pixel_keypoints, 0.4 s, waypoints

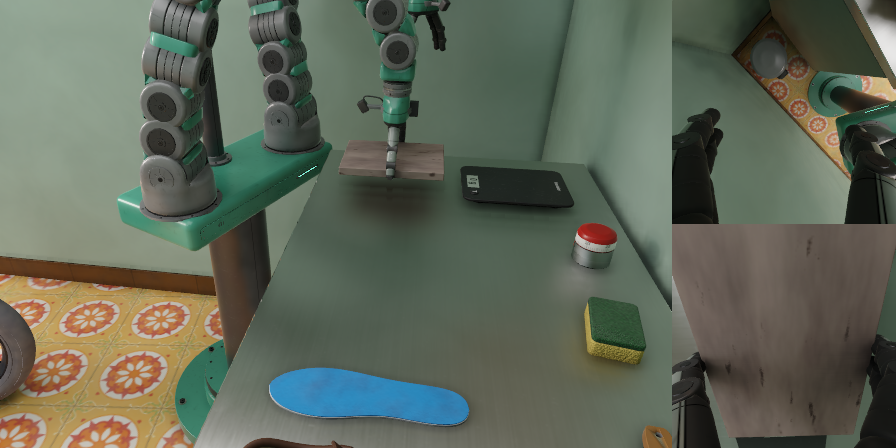R 127 -144 1156, 0 86 51, 17 -50 85, 126, tips 0 -85 139, 12 88 138, -12 88 138. L 228 -475 1412, 1 86 50, -81 30 -50, 126, tips 0 75 145, 12 -74 147, -12 -74 147. Camera 1421, -1 -86 -50

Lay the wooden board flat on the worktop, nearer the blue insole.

R559347418552454418558410426t500529510i500478509m500478509 L586166499563243499602232499
